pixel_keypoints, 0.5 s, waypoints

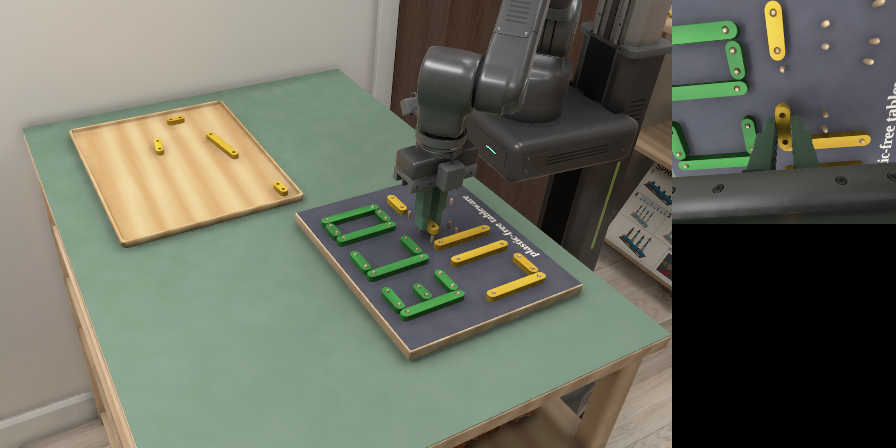R 137 -8 1038, -4 80 59, 88 -25 40, 13. Base. Camera 654, 3 -81 -59

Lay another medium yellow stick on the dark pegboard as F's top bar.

R600403511584508512595503507 B500500500
